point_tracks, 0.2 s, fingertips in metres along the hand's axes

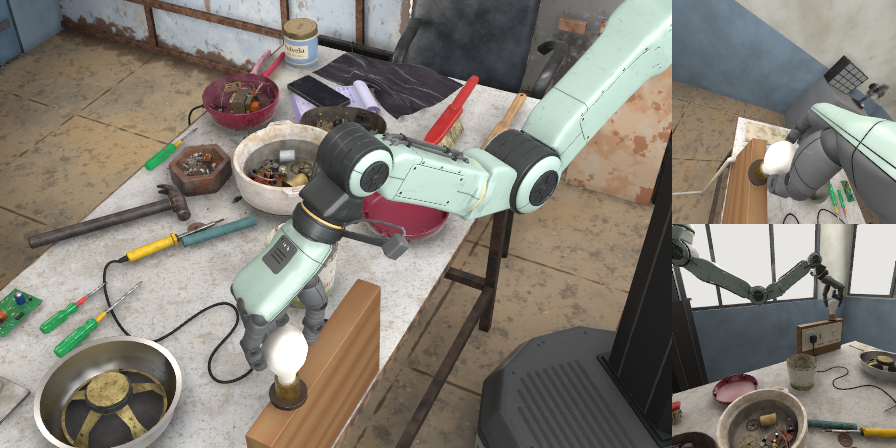R -65 156 1050, 2 75 66, -83 38 -41, 32, tips 20 21 148, 19 91 150, 8 54 76, -13 51 68. Camera 1104, -2 -75 -66
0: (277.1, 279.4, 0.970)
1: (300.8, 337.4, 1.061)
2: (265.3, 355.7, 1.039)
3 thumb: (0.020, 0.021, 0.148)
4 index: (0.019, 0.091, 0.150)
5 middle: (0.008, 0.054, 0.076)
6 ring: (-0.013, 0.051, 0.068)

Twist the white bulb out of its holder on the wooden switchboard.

0: (276.5, 279.6, 0.970)
1: (292.6, 337.4, 1.061)
2: (273.7, 356.2, 1.039)
3 thumb: (0.021, 0.040, 0.145)
4 index: (0.022, 0.070, 0.146)
6 ring: (-0.013, 0.052, 0.067)
